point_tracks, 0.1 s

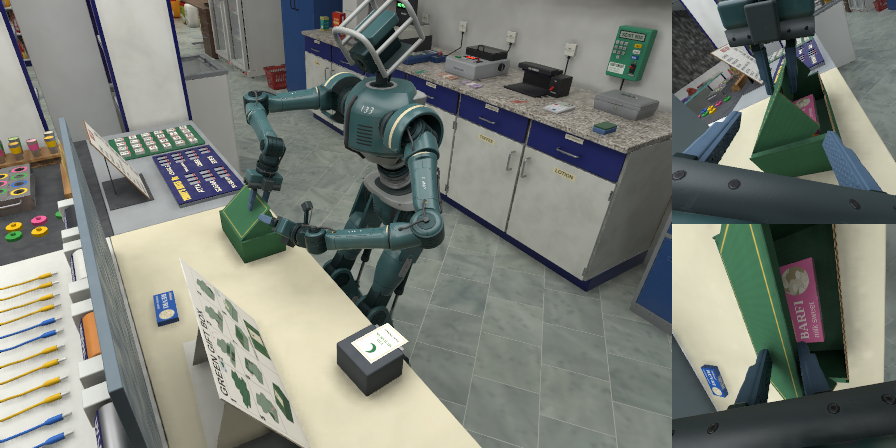R -258 -55 1505, -30 88 37, 83 5 56, 30. L -188 -1 1428, -65 -23 73, 65 34 68, 94. Base. Camera 906, -1 -84 -54
0: (264.4, 172.1, 1.460)
1: (248.1, 205.6, 1.491)
2: (262.3, 206.6, 1.519)
10: (296.9, 232.1, 1.340)
11: (287.1, 228.7, 1.466)
12: (259.9, 216.2, 1.389)
base: (0.000, 0.000, 0.000)

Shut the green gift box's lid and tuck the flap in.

0: (270.5, 176.6, 1.479)
1: (251.0, 208.3, 1.502)
2: (264.3, 210.8, 1.531)
10: (297.2, 232.3, 1.339)
11: (287.6, 228.8, 1.466)
12: (260.3, 216.3, 1.388)
